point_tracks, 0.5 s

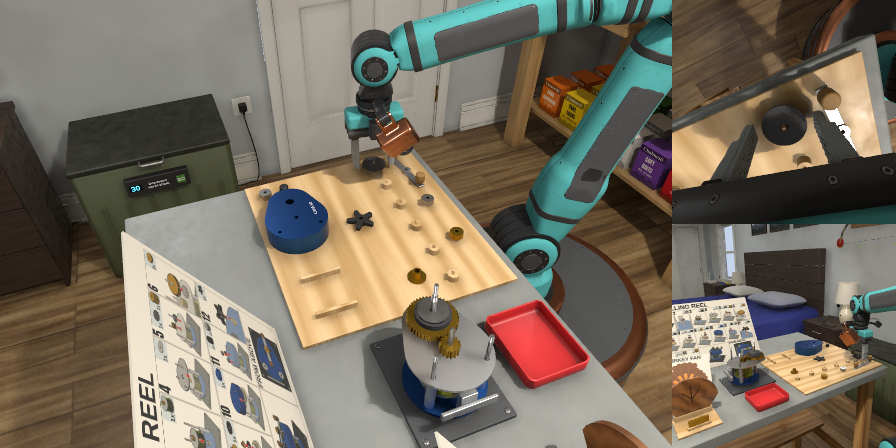R 80 -136 1094, 5 74 67, 99 -14 9, 64. Camera 1510, -4 -75 -66
0: (372.8, 108.2, 1.013)
1: (353.3, 161.3, 1.090)
2: (392.0, 156.1, 1.097)

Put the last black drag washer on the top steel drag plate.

0: (372.9, 108.4, 1.014)
1: (358.6, 160.8, 1.091)
2: (386.7, 157.0, 1.097)
